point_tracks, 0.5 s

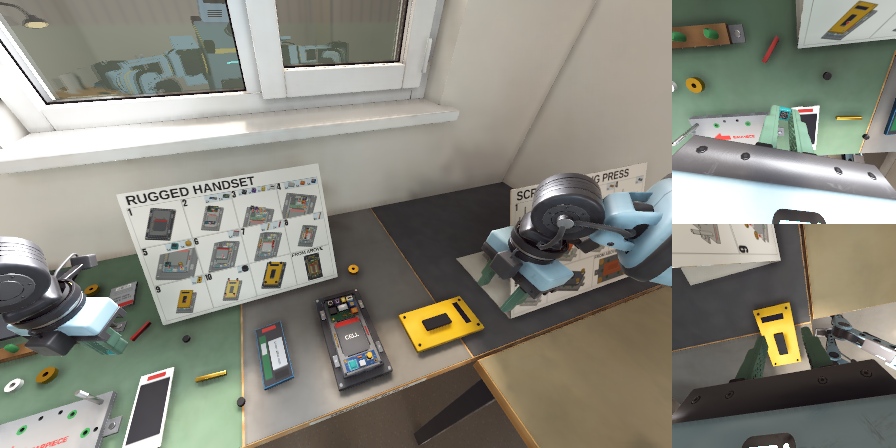R 308 131 459, 0 75 66, 30 63 -72, 48. L -397 216 422, 0 75 66, 100 -1 0, 15. Base. Head -3 41. Camera 537, 0 -75 -66
0: (528.8, 249.0, 0.380)
1: (482.1, 277.4, 0.484)
2: (509.7, 307.0, 0.435)
10: (58.3, 310.4, 0.343)
11: (120.2, 345.1, 0.422)
12: (100.4, 345.3, 0.422)
base: (0.000, 0.000, 0.000)
head: (-0.050, 0.720)

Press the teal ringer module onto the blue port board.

0: (528.9, 249.1, 0.380)
1: (482.2, 277.4, 0.484)
2: (509.7, 307.0, 0.435)
10: (170.1, 292.5, 0.365)
11: (204.1, 330.8, 0.441)
12: (196.5, 326.1, 0.448)
